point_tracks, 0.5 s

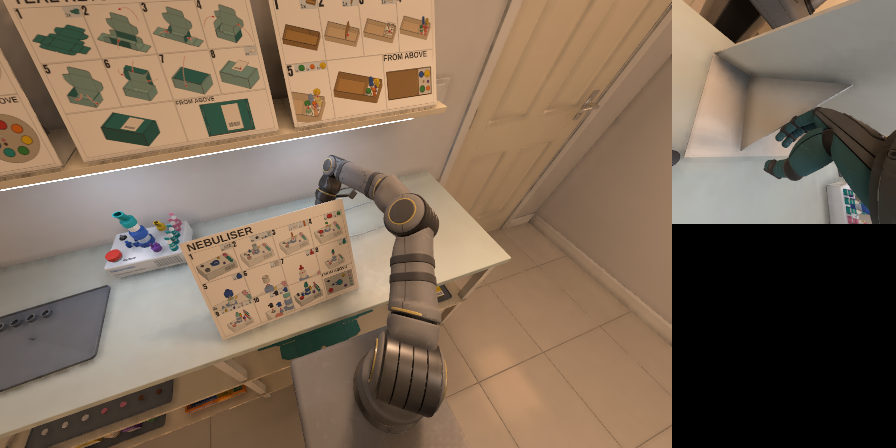R -63 24 810, -23 55 80, -31 74 -59, 29, tips 13 19 105, 20 60 105, 6 60 105. Base. Head -19 49. Camera 736, 0 -66 -75
0: (322.6, 208.5, 0.713)
1: (318.4, 224.8, 0.824)
2: (313.1, 236.1, 0.795)
3: (0.013, 0.019, 0.105)
4: (0.020, 0.060, 0.105)
5: (0.006, 0.060, 0.105)
base: (0.000, 0.000, 0.000)
head: (-0.329, 0.849)

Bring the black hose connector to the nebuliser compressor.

0: (322.7, 208.4, 0.713)
1: (318.4, 224.8, 0.824)
2: (313.2, 236.1, 0.795)
3: (0.013, 0.018, 0.105)
base: (-0.003, -0.089, -0.001)
